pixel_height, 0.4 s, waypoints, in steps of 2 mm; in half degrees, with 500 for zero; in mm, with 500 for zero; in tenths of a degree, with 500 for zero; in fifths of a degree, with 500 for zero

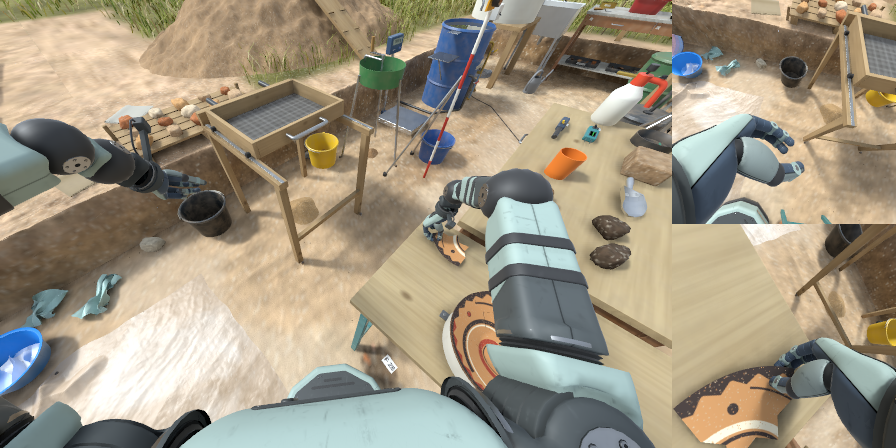R 355 647 442, 46 82 -34, -65 57 50, 8, tips 13 36 104, 20 57 105, 5 55 105, -9 34 54. L -345 382 421, 59 61 53, 78 -60 -18, 22, tips 12 -22 104, 20 -56 105, 5 -56 105, -9 -34 55. Base. Head -6 52. Camera 1491, 0 79 61, 100 0 0

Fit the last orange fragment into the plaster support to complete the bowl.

R442236431485500480492t500509497i499493499m499492498r500500496 L197184555500500500500t500500500m500500500r500500500 B500500500 E501499
